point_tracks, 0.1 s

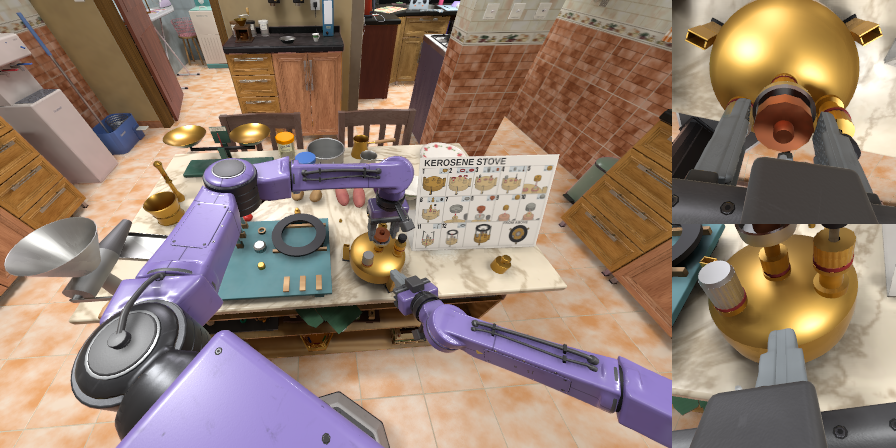R 166 145 680, -29 -32 90, 94 -26 21, 0. L 131 28 696, 0 66 75, 99 -10 9, 53. Base. Head 31 49. Camera 702, 0 -66 -75
0: (420.1, 300.9, 0.572)
1: (391.1, 276.0, 0.678)
2: (397.5, 273.8, 0.682)
10: (387.7, 202.4, 0.605)
11: (393.4, 231.3, 0.699)
12: (368.4, 234.1, 0.692)
base: (0.000, 0.000, 0.000)
head: (0.541, 0.855)

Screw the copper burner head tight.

0: (419.1, 301.5, 0.578)
1: (390.6, 277.4, 0.685)
2: (396.9, 275.3, 0.690)
10: (387.6, 202.4, 0.607)
11: (390.6, 231.3, 0.700)
12: (371.2, 233.8, 0.694)
head: (0.539, 0.855)
